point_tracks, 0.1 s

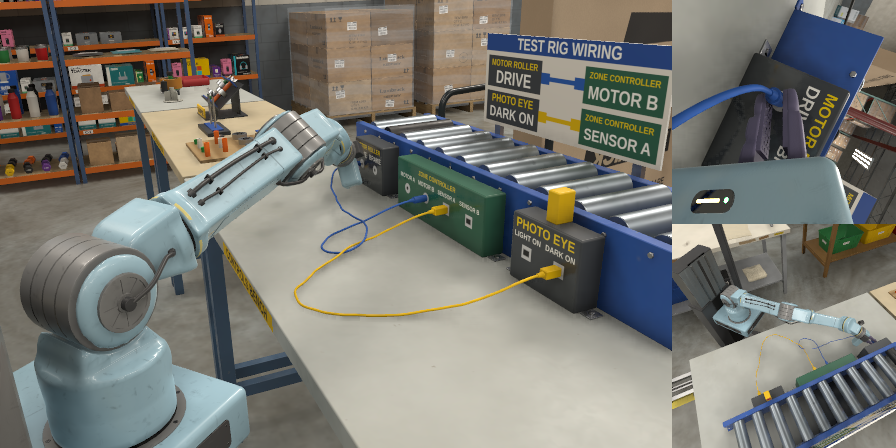R 42 -153 1487, 32 11 94, -24 -95 20, 12. Base. Camera 448, -4 -93 -35
0: (336.6, 148.8, 1.374)
1: (354.1, 166.1, 1.484)
2: (350.9, 153.8, 1.490)
base: (0.000, 0.000, 0.000)

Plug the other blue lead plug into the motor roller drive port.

0: (341.8, 148.3, 1.379)
1: (358.4, 163.1, 1.489)
2: (356.3, 155.5, 1.493)
